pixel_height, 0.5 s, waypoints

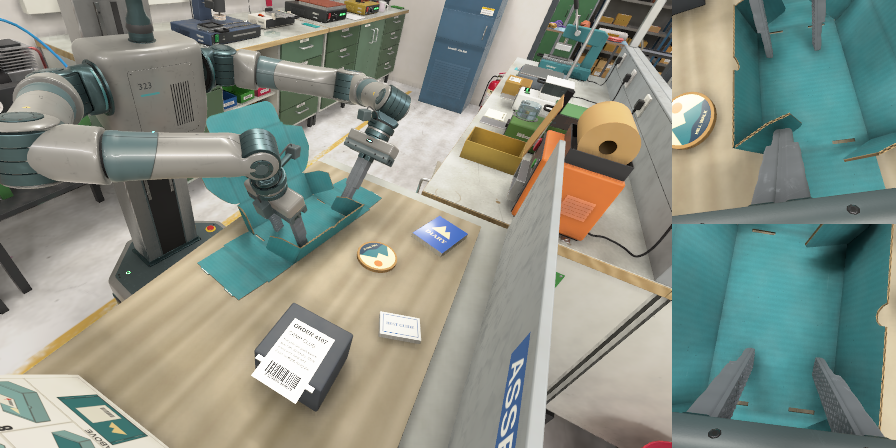R -42 555 611, 22 94 27, 77 0 -64, 70. L 90 516 725, -34 82 -46, -78 2 63, 0. Base. Camera 584, 8 64 76, 99 -12 0

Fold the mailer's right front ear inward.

R289238013500500500499 L341196069503502500500 B500500500
